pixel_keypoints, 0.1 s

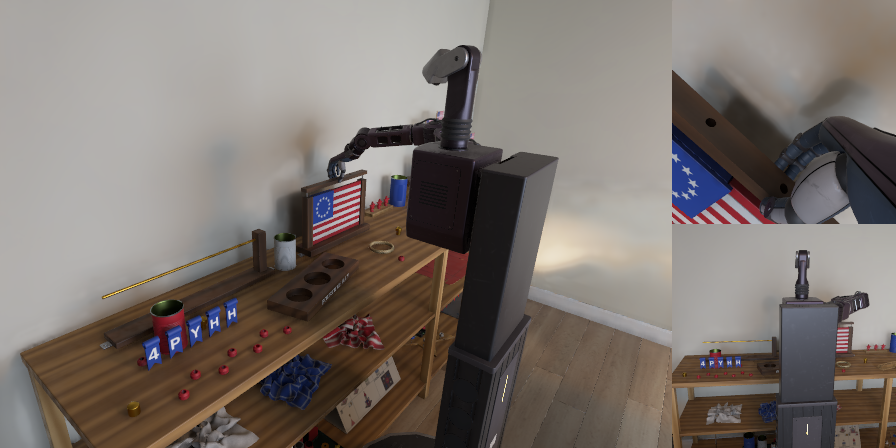R -1 -173 1638, -10 90 42, -80 -32 51, 23, tips 12 22 104, 18 58 105, 4 58 105, -11 57 102, -23 55 92. Base. Camera 701, 3 -93 -37

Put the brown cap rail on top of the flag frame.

R502387500502434503496430498t500516495i500492498m500496499r500497499l500500500 B500500500
